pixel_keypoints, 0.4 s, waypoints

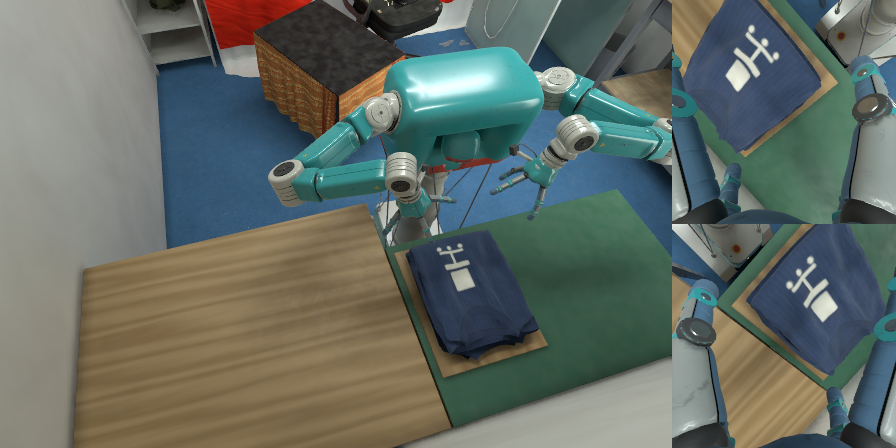R 221 -14 998, 37 46 81, 27 78 -57, 126, tips 0 -73 123, 96 0 109, 0 73 123, -97 0 108. L 494 -76 1036, -32 62 71, -27 -78 57, 126, tips 0 73 123, 96 0 109, 0 -73 123, -96 0 109. Base. Camera 1132, 0 -50 -86

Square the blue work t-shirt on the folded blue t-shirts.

done
